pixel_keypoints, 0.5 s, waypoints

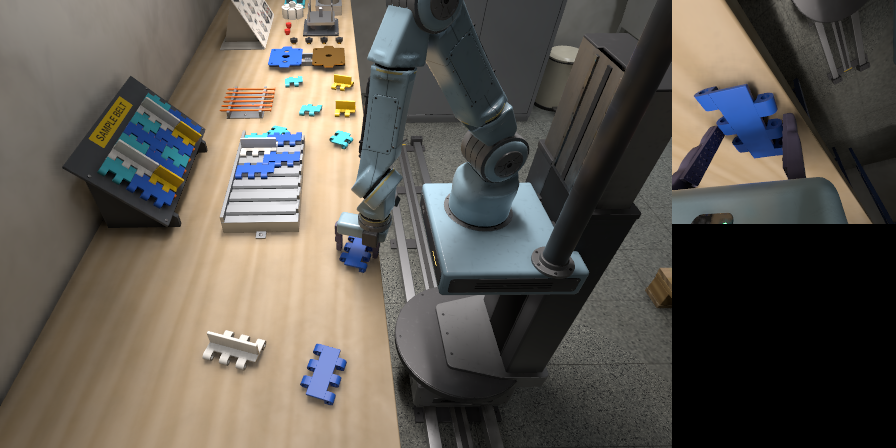R 82 62 986, 2 73 68, 95 20 -24, 72. Base. Camera 738, -1 -73 -68

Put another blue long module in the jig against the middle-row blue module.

R538480500518535498554546501 B500500500
